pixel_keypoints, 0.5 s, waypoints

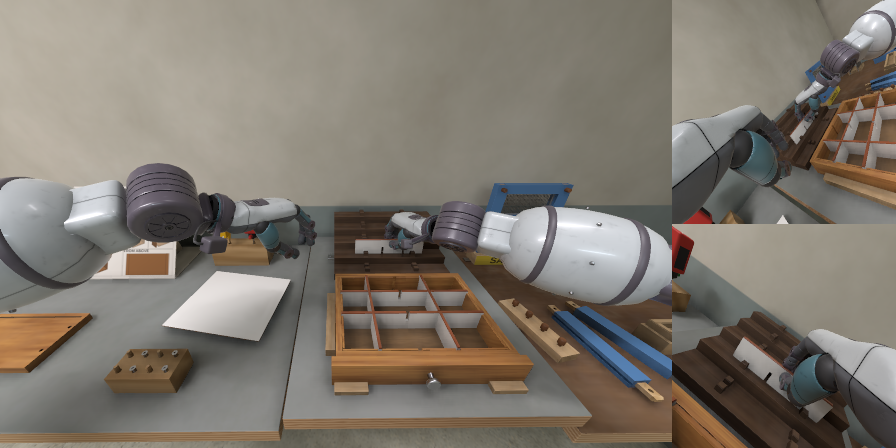R 179 72 683, -8 67 74, -20 -74 65, 0, tips 27 71 143, 30 90 156, 6 84 156. L -89 57 499, 26 70 67, -61 65 -44, 19, tips 23 -53 151, 30 -96 155, 6 -90 155. Camera 449, 0 -90 -44

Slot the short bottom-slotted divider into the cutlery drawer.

R573481479560528481558520481t500512492i500492499m500492497 L434477500t500500500i500499500m500500500
